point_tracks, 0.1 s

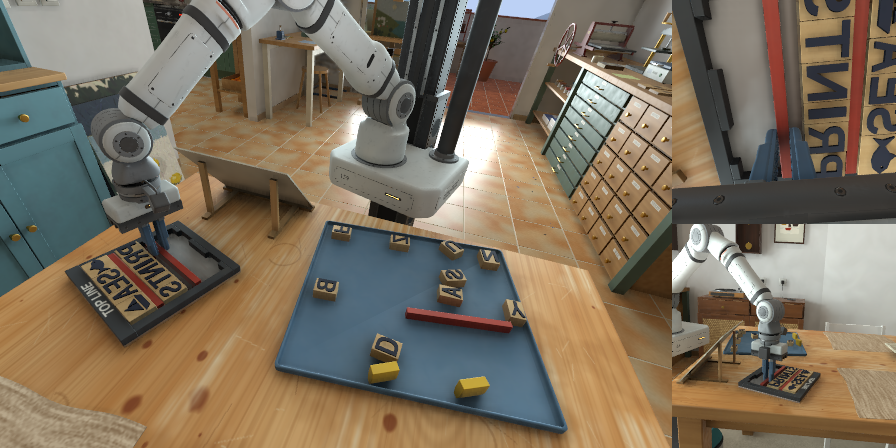R -349 43 624, -8 80 59, -61 43 -66, 11. Base. Camera 460, 8 -80 -59
0: (140.2, 192.5, 0.553)
1: (164.9, 241.4, 0.634)
2: (149.5, 248.8, 0.613)
base: (0.000, 0.000, 0.000)

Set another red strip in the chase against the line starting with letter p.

0: (139.8, 193.1, 0.552)
1: (168.6, 239.9, 0.639)
2: (145.6, 251.1, 0.608)
